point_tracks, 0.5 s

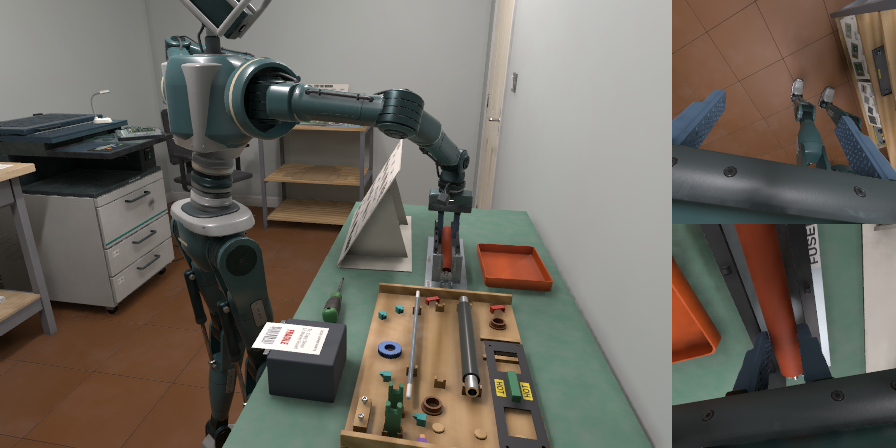R 306 25 1276, 2 90 43, -98 -7 21, 27. L -249 -359 1708, 1 94 35, 62 27 -73, 110. Base. Camera 532, -1 -94 -35
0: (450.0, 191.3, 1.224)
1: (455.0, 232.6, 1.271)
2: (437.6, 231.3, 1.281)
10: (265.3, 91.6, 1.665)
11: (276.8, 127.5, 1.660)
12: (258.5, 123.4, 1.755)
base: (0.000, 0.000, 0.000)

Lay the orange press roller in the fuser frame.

0: (449.8, 191.5, 1.223)
1: (457.8, 233.1, 1.269)
2: (434.7, 231.3, 1.282)
10: (265.2, 91.6, 1.666)
11: (276.7, 127.5, 1.660)
12: (258.4, 123.4, 1.756)
